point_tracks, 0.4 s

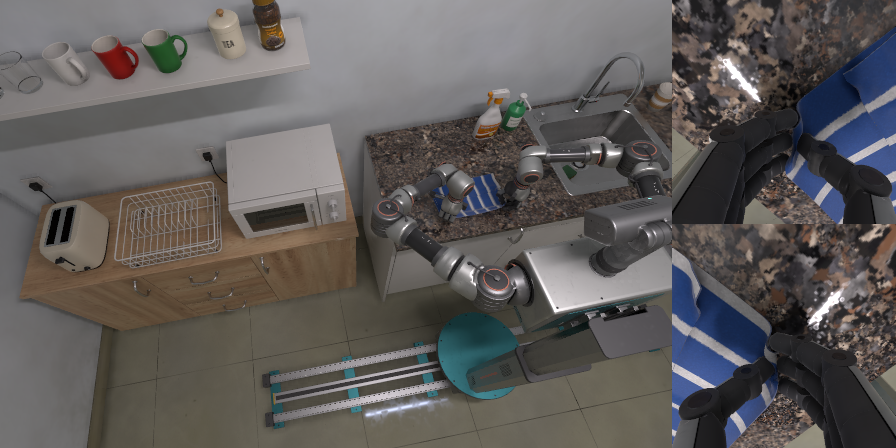R 718 -84 1514, 5 47 88, 82 48 -31, 1, tips 0 -18 144, 23 -2 145, 0 1 146, -23 0 145. L 463 -31 1500, 6 47 88, 51 -77 38, 1, tips 0 19 143, 23 2 145, 0 0 146, -23 1 145. Base. Camera 2270, -5 -47 -88
0: (517.3, 186.9, 1.408)
1: (503.7, 201.8, 1.517)
2: (508.5, 204.1, 1.511)
3: (0.000, -0.018, 0.144)
4: (0.023, -0.002, 0.145)
5: (0.000, 0.001, 0.146)
6: (-0.023, 0.000, 0.145)
10: (452.9, 200.2, 1.395)
11: (447.3, 213.5, 1.504)
12: (445.3, 217.4, 1.496)
13: (0.000, 0.019, 0.143)
14: (0.023, 0.002, 0.145)
15: (0.000, 0.000, 0.146)
16: (-0.023, 0.001, 0.145)
base: (0.000, 0.000, 0.000)

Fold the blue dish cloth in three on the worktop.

0: (519.0, 180.8, 1.389)
1: (505.2, 196.2, 1.498)
2: (509.7, 198.7, 1.491)
3: (0.000, -0.014, 0.143)
4: (0.023, -0.003, 0.145)
5: (0.000, -0.001, 0.145)
10: (453.9, 194.3, 1.375)
11: (447.8, 208.2, 1.484)
12: (446.3, 212.1, 1.476)
13: (0.000, 0.016, 0.142)
15: (0.000, 0.001, 0.145)
